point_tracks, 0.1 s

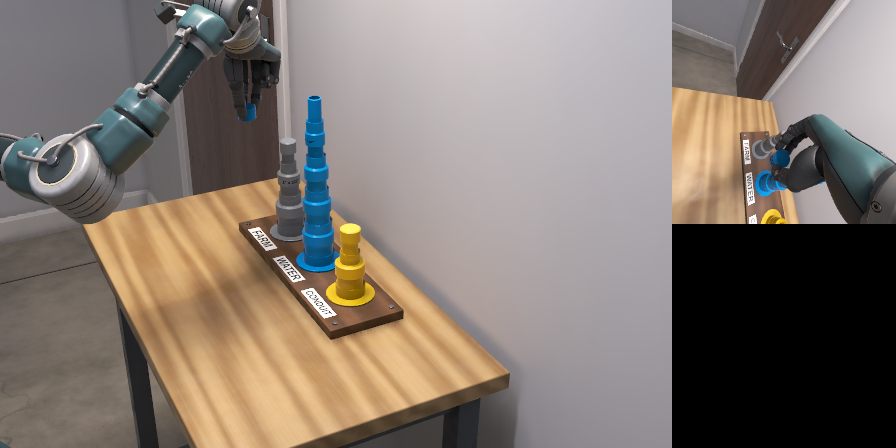R -144 -187 1403, 0 88 47, 19 -46 87, 21, tips 15 29 124, 24 63 126, 6 65 125, -10 43 56, -22 42 51. Base. Camera 796, -1 -88 -47
0: (240.6, 30.7, 1.347)
1: (241.0, 109.6, 1.386)
2: (248.1, 100.8, 1.421)
3: (0.015, 0.029, 0.124)
4: (0.024, 0.063, 0.126)
5: (0.006, 0.065, 0.125)
6: (-0.010, 0.043, 0.056)
7: (-0.022, 0.042, 0.051)
base: (0.000, 0.000, 0.000)

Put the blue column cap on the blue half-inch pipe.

0: (267.9, 6.7, 1.331)
1: (268.6, 85.7, 1.375)
2: (273.9, 80.5, 1.397)
3: (0.016, 0.044, 0.120)
4: (0.023, 0.055, 0.123)
5: (0.006, 0.058, 0.122)
7: (-0.021, 0.041, 0.052)
